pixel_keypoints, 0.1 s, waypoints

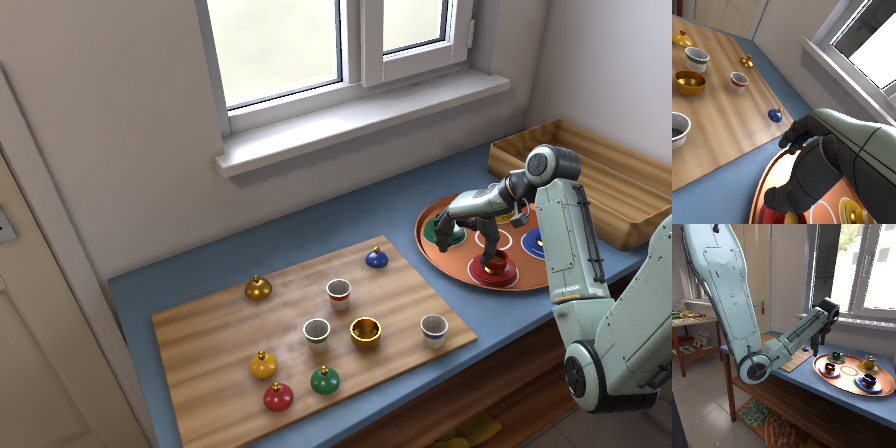R 270 54 1036, 5 79 61, -80 -33 49, 67, tips 19 13 149, 31 99 150, 8 99 150, -13 49 80. Base. Camera 1543, -4 -80 -60

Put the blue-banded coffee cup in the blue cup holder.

R617516432632594444590581427t500500500i500500500m500500500r500500500 B500500501
